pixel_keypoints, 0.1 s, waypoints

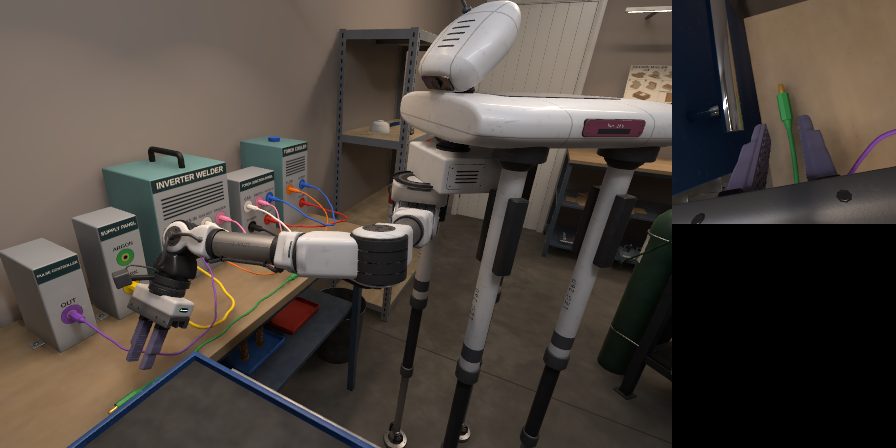R -349 240 644, -31 94 -14, -87 -22 45, 27. Base. Camera 558, 3 -92 -39

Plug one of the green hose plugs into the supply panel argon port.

R318635481301743481284726482
